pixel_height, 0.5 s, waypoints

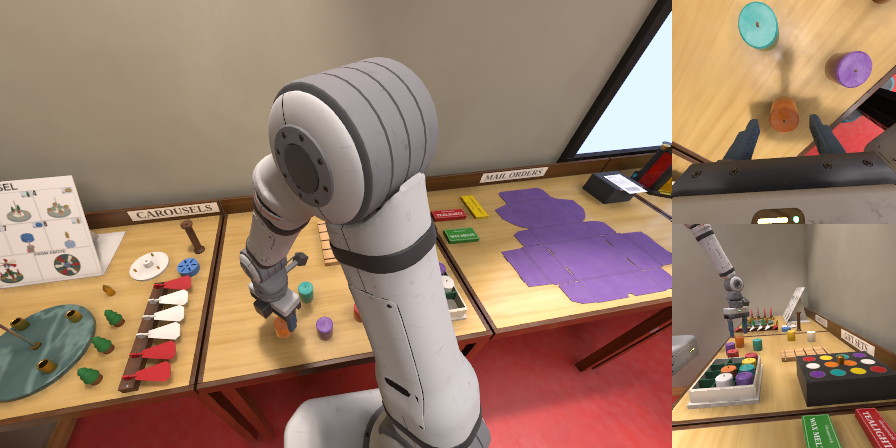R -134 633 331, 1 100 0, 81 -1 -58, 64. Base. Camera 705, 0 69 72, 100 0 0

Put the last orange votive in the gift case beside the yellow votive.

R281321047499500502474 B500500500
